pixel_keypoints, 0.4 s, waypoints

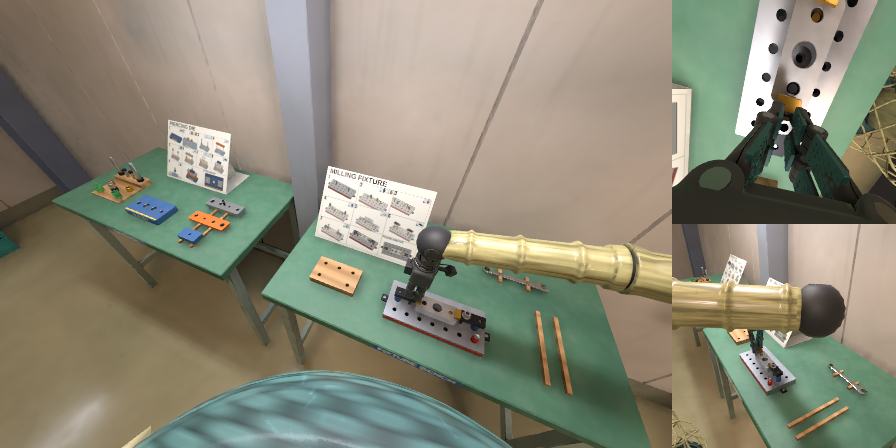R 244 212 774, 0 71 70, -40 64 -65, 13. Base. Camera 1643, 0 -71 -70

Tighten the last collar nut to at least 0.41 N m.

R586566501580598490574601511 B500500500
